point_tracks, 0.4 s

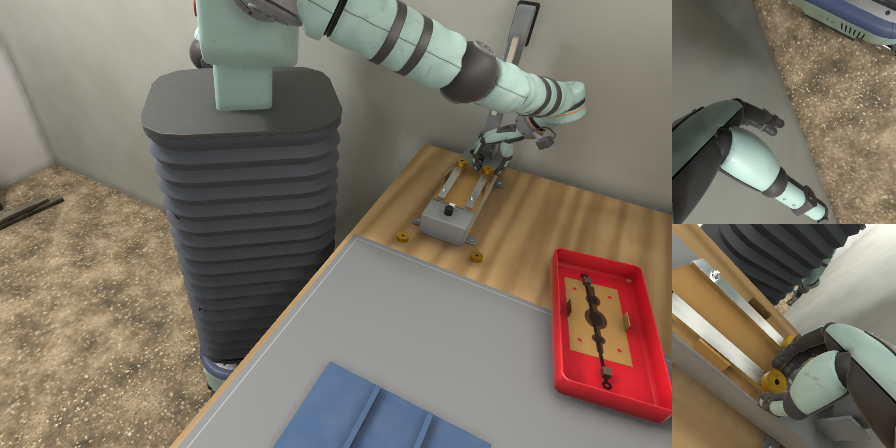R 341 -126 995, -3 77 64, -85 -36 38, 28, tips 13 19 104, 20 59 105, 6 60 105. L -349 -144 1509, -75 38 55, -66 -49 -57, 81, tips 13 10 103, 18 -89 104, 3 -89 105. Base. Camera 1366, 3 -77 -64
0: (501.8, 117.5, 0.918)
1: (497.7, 170.0, 0.985)
2: (476.7, 163.4, 1.004)
3: (0.013, 0.019, 0.104)
4: (0.020, 0.059, 0.105)
5: (0.006, 0.060, 0.105)
10: (255.2, 164.8, 1.444)
11: (220.3, 172.5, 1.481)
12: (243.9, 188.5, 1.538)
13: (0.013, 0.010, 0.103)
14: (0.018, -0.089, 0.104)
15: (0.003, -0.089, 0.105)
base: (0.000, 0.000, 0.000)

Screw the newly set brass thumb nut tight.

0: (502.1, 117.2, 0.918)
1: (494.8, 169.2, 0.987)
2: (479.9, 163.8, 1.002)
3: (0.013, 0.028, 0.103)
4: (0.020, 0.052, 0.105)
5: (0.006, 0.054, 0.104)
10: (255.2, 164.8, 1.444)
11: (220.4, 172.6, 1.481)
12: (243.9, 188.5, 1.538)
